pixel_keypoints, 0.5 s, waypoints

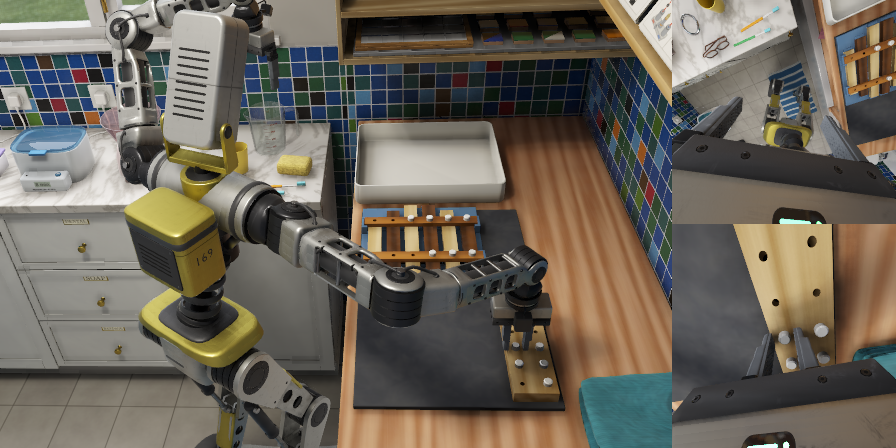R 368 244 1438, 6 80 60, 100 -1 -9, 28. L -188 -341 1641, 6 80 60, 78 34 -52, 110. Base. Camera 1132, -6 -80 -60

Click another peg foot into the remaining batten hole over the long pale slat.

R683612500672676499682676501 L412207500 B500500500
